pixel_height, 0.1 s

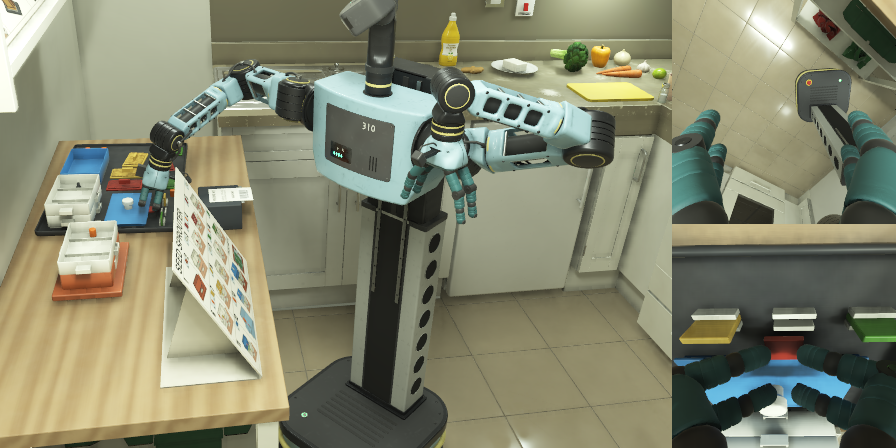R -477 912 1672, -31 95 -4, 14 0 -99, 18, tips 19 -17 109, 19 17 109, -19 14 107, -19 -14 107. L 221 602 1176, 0 100 0, -71 0 70, 112, tips 19 66 131, 19 -66 131, -19 -66 131, -19 66 131. Base. Camera 927, 2 49 87, 100 -4 0

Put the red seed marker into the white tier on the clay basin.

R146203030500500500485t500502499i500496498m500500500r500500500 L437201325 B500500500
